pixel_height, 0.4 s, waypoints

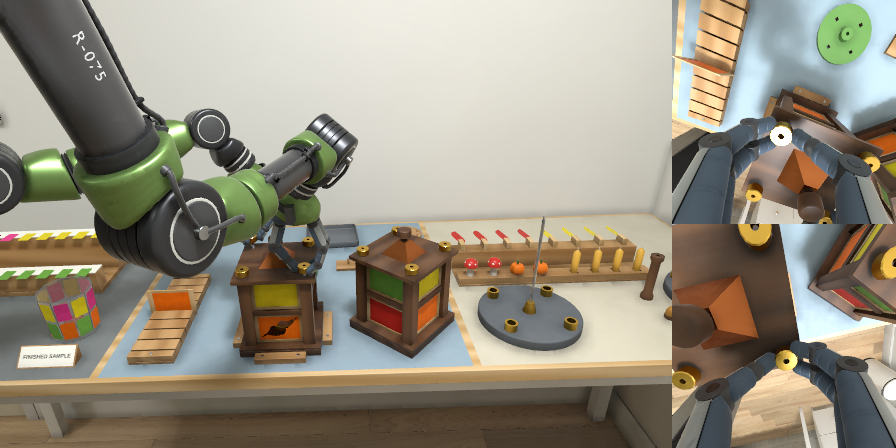R -78 429 756, 5 100 -1, 99 -6 -12, 14, tips 0 -16 144, 12 15 146, -12 16 146. L -189 422 873, -5 100 -1, 96 5 28, 14, tips 0 15 144, 12 -17 146, -12 -15 146. Base. Camera 624, -2 42 91, 100 4 0

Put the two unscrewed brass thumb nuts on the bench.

R301263196500500500486t500526486i500479491m500479491 L251232207500500500486t500477489i500520492m500518492 B500500500
